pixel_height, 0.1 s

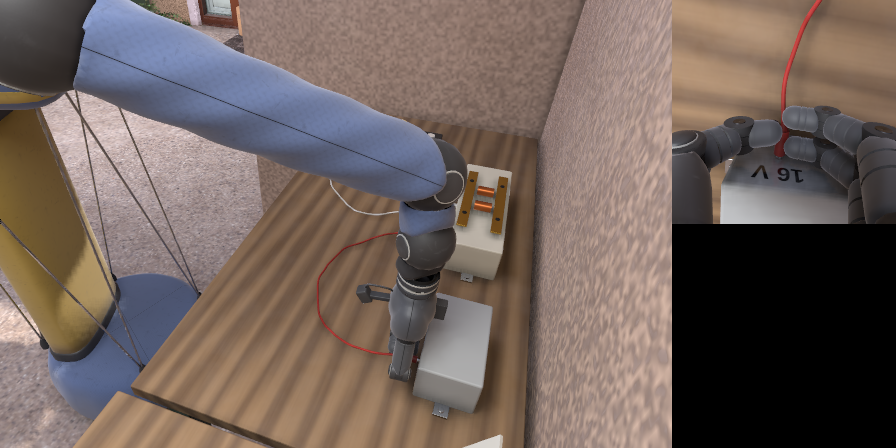R 117 670 465, -3 100 1, 25 0 97, 0, tips 0 -13 158, 15 8 160, -15 11 160. Camera 707, 1 63 77, 100 -1 0

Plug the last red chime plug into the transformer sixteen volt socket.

R405357037500500500499t500518487i500485490m500482490
